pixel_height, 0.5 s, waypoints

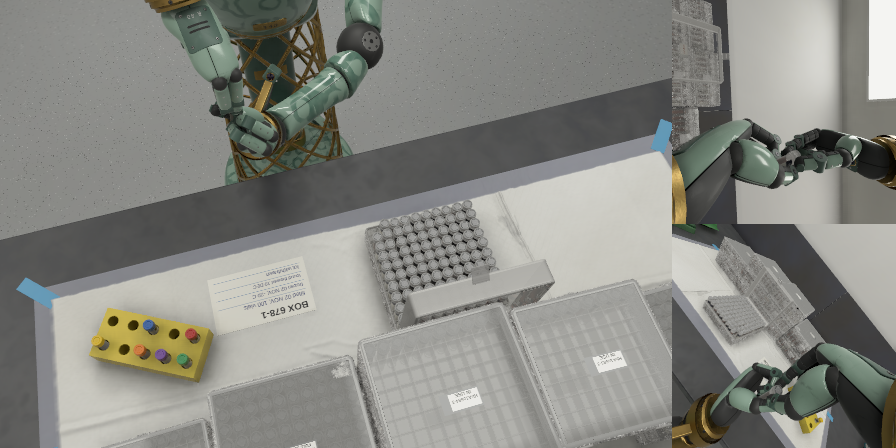R -128 512 404, 0 100 0, 41 0 -91, 2, tips 13 28 104, 14 49 105, 5 36 59. L -140 511 386, -53 -83 -18, -63 24 74, 0, tips 15 -36 102, 15 -35 56, 5 -34 51. Camera 705, -2 90 44, 100 2 0

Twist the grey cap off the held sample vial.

R230100194500462500498t502518493i503482492m500500496 L218113193500500500500t500479491i499505498m501504499
